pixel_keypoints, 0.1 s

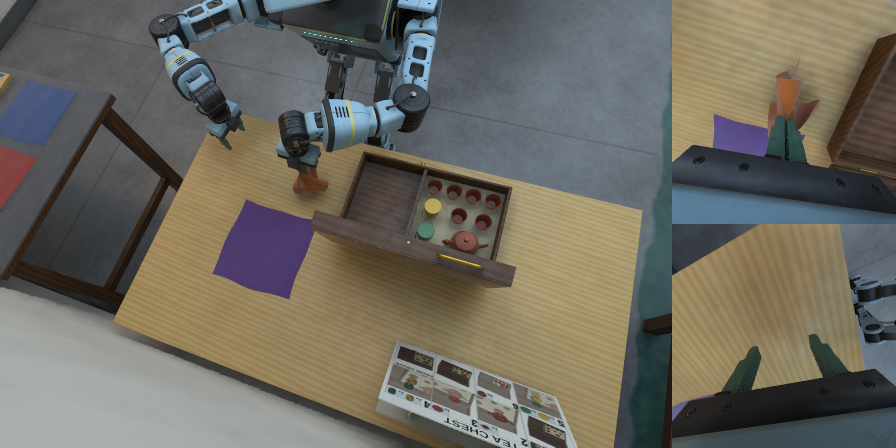R -331 -285 1377, 12 35 93, 49 -84 25, 68. L -99 -164 1236, 3 33 94, 94 31 -14, 2. Base. Camera 1222, -11 -35 -93

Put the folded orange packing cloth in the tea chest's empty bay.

R385337499 L467395498472424499468423498
